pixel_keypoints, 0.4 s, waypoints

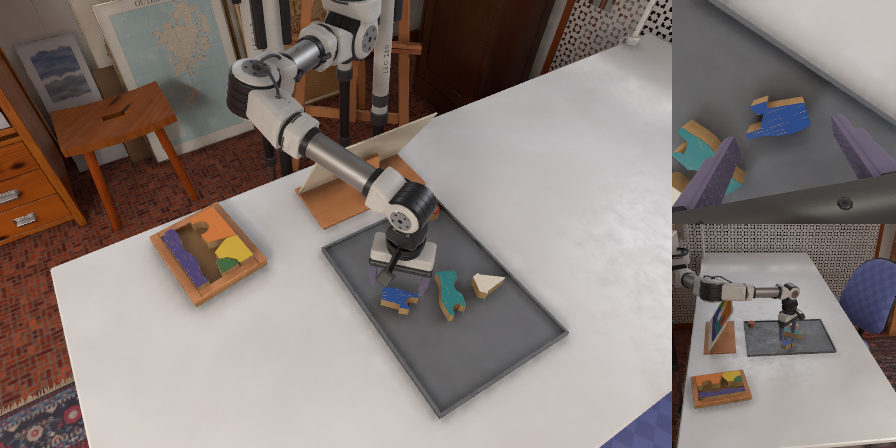R 121 117 915, 0 64 77, -97 -19 16, 86. Base. Camera 852, -1 -64 -77

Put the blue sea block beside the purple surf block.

R573539504592598507539588500 B500500500
